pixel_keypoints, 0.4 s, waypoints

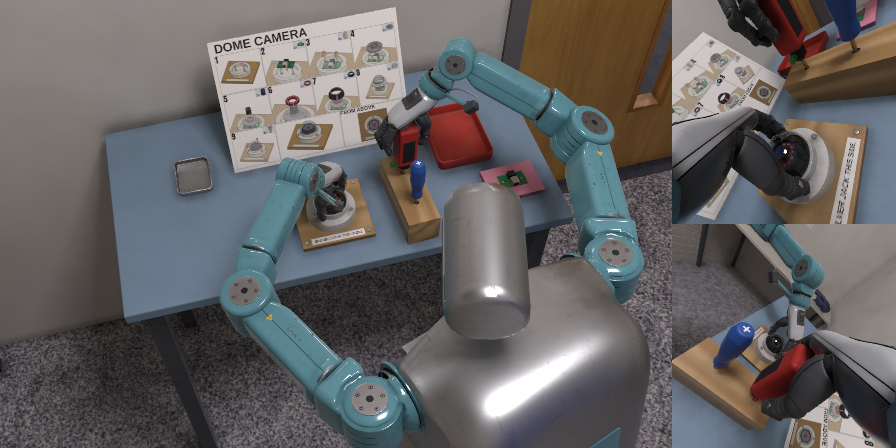R 144 -166 1749, 3 59 81, -96 24 -13, 56, tips 15 11 124, 23 82 126, 7 82 125. L -12 -49 1810, 4 59 81, -38 76 -53, 68, tips 16 -5 125, 24 -88 125, 6 -88 125. Base. Camera 1487, -4 -59 -81

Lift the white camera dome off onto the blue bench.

R570313494587367495549381494t500499500i500500500m500500500 L491408497486480499500443495t501477498i499512500m500512499 B500500500
